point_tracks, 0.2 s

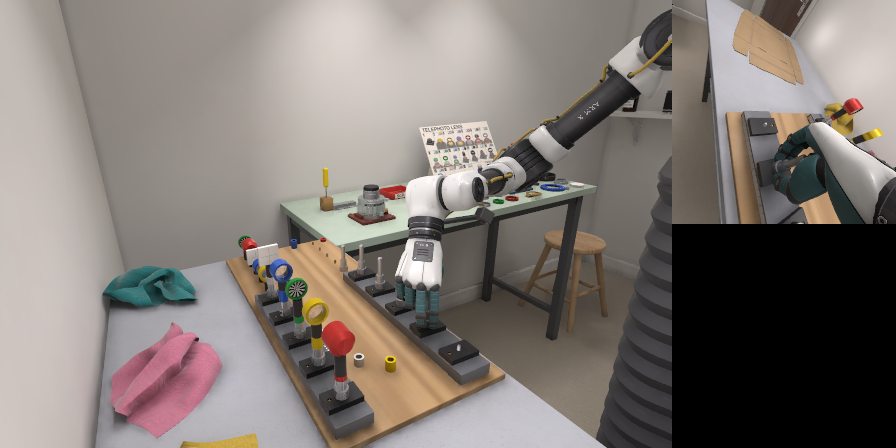R 165 167 698, 4 94 34, -30 33 -89, 14, tips 14 31 123, 24 60 125, 6 60 125, -10 40 61, -21 39 55. Base. Camera 459, -4 -94 -34
0: (429.3, 254.7, 0.658)
1: (427.4, 310.5, 0.713)
2: (425.7, 320.8, 0.683)
3: (0.014, 0.031, 0.123)
4: (0.024, 0.060, 0.125)
5: (0.006, 0.060, 0.125)
6: (-0.010, 0.040, 0.061)
7: (-0.021, 0.039, 0.055)
base: (0.000, 0.000, 0.000)

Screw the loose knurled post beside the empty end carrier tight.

0: (430.2, 254.6, 0.657)
1: (429.7, 312.9, 0.705)
2: (424.3, 317.9, 0.691)
3: (0.017, 0.041, 0.120)
4: (0.023, 0.054, 0.123)
5: (0.006, 0.054, 0.122)
6: (-0.010, 0.041, 0.059)
7: (-0.021, 0.039, 0.053)
